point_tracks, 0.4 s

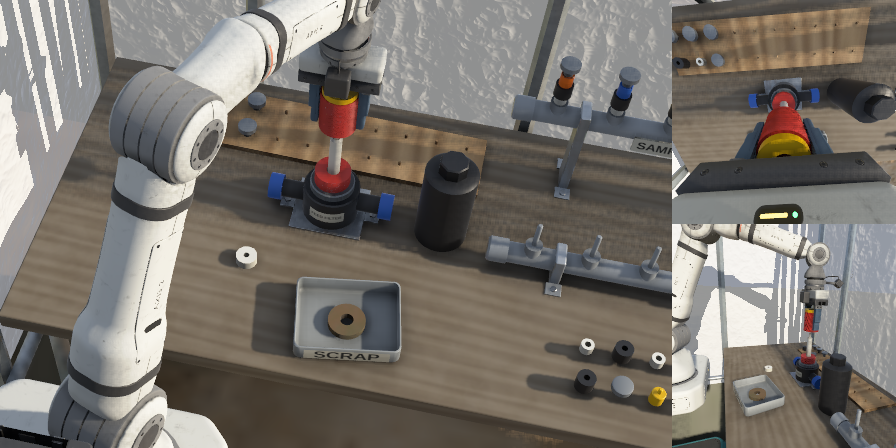R 3 -153 1568, -6 62 78, 98 18 -7, 54. Camera 1354, 6 -61 -79
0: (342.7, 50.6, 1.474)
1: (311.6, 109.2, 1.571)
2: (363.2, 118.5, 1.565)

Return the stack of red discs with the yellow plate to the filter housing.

0: (342.2, 59.9, 1.485)
1: (314.9, 118.1, 1.582)
2: (359.2, 126.1, 1.577)
